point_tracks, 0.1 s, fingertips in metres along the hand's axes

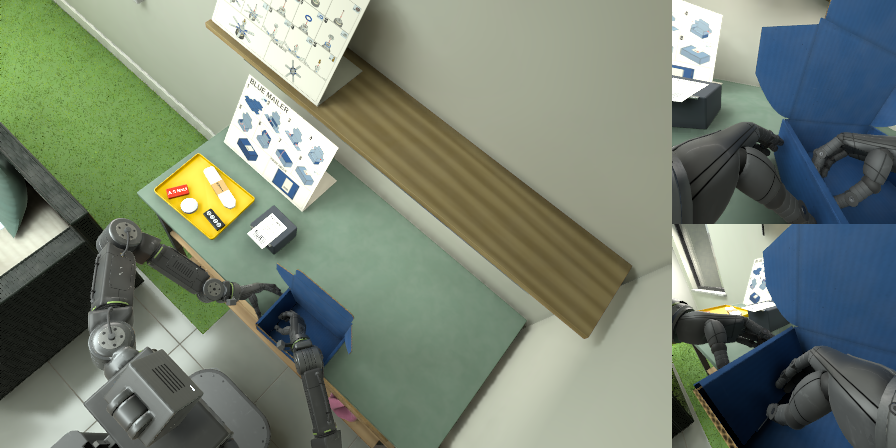R -179 315 1464, -71 6 70, 35 -83 44, 21, tips 12 22 105, 17 54 105, 3 58 106, -10 57 102, -23 59 92. L -211 261 1465, 58 73 38, -60 69 -41, 81, tips 12 11 103, 18 -89 104, 3 -89 106, -10 -90 102, -24 -88 86. Base. Camera 1505, 12 -42 -90
0: (304.0, 324.6, 1.380)
1: (276.5, 327.2, 1.454)
2: (281.7, 315.3, 1.473)
3 thumb: (0.012, 0.022, 0.105)
4 index: (0.017, 0.054, 0.105)
5 middle: (0.003, 0.058, 0.106)
6 ring: (-0.010, 0.057, 0.102)
7 little: (-0.023, 0.059, 0.092)
10: (244.9, 278.9, 1.420)
11: (258.8, 316.4, 1.444)
12: (279.4, 292.5, 1.486)
13 thumb: (0.012, 0.011, 0.103)
14 index: (0.018, -0.089, 0.104)
15 middle: (0.003, -0.089, 0.106)
16 ring: (-0.010, -0.090, 0.102)
17 little: (-0.024, -0.088, 0.086)
base: (0.000, 0.000, 0.000)

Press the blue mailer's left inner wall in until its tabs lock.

0: (301.8, 319.9, 1.387)
1: (274.3, 323.9, 1.460)
2: (279.2, 311.6, 1.478)
4 index: (0.018, 0.057, 0.106)
5 middle: (0.003, 0.057, 0.105)
6 ring: (-0.011, 0.058, 0.103)
10: (245.0, 279.2, 1.420)
11: (258.9, 316.6, 1.445)
12: (279.5, 292.8, 1.486)
13 thumb: (0.014, 0.011, 0.103)
